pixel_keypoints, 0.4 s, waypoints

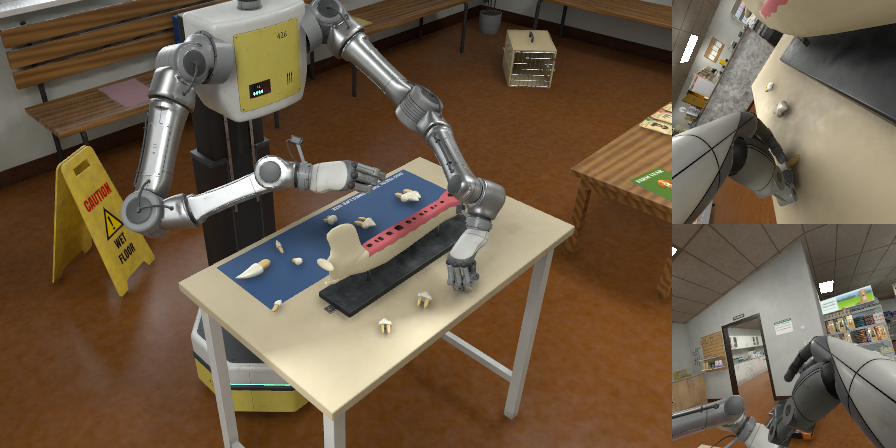R 91 -100 1467, 84 17 52, 53 -4 -85, 22, tips 15 24 122, 17 77 124, 7 47 80, -11 43 71. L 326 158 1627, 22 91 35, 73 -39 56, 2, tips 18 -38 123, 19 -65 124, 7 -47 80, -11 -44 72. Base. Camera 1064, -1 -82 -57

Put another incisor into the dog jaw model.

R496415502536433499544430503t500499500m500500499r500500500 L621528500631591499626594502t501493497i501507496m500500496r500500497 B500500500
